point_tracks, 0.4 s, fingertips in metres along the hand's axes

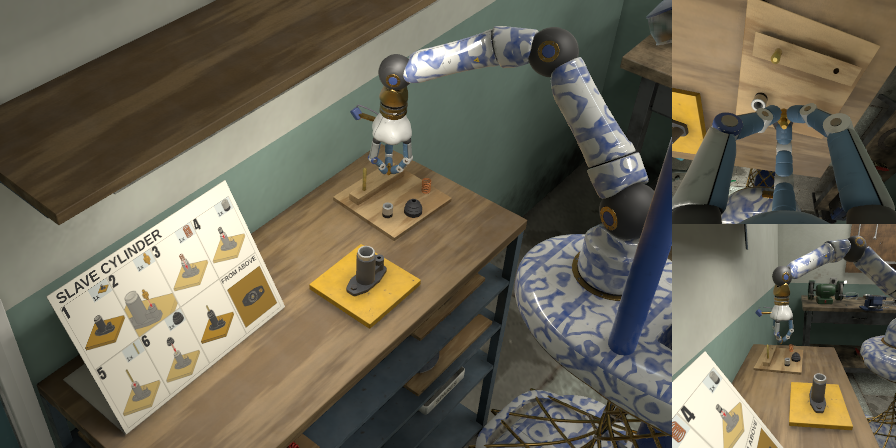R 121 -131 2033, -2 74 67, 86 -33 39, 8, tips 0 -12 146, 10 6 146, -10 6 146. Camera 1381, 0 -74 -67
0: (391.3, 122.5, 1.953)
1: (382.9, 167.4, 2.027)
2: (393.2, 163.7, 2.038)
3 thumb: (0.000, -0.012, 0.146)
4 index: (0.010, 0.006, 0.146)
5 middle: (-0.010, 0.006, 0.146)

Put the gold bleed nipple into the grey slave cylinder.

0: (387.2, 146.6, 1.881)
1: (380.0, 191.1, 1.959)
2: (388.8, 189.9, 1.963)
3 thumb: (0.000, 0.004, 0.138)
4 index: (-0.008, -0.004, 0.134)
5 middle: (0.007, -0.005, 0.133)
